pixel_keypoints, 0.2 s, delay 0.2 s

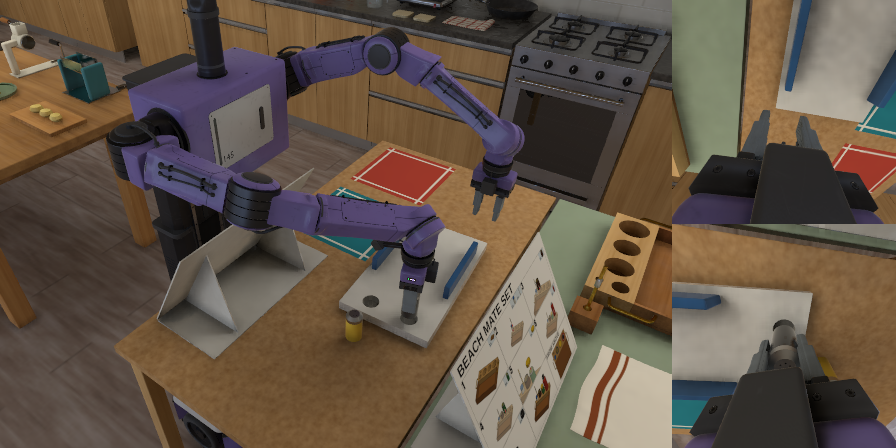R 168 170 1148, 0 79 61, -30 59 -75, 37. L 381 -31 1302, 0 79 62, -85 -33 41, 40. Base. Camera 1724, 0 -79 -61

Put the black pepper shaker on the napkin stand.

R579554502576602498571624505 L657420500637475500660486500 B500500500
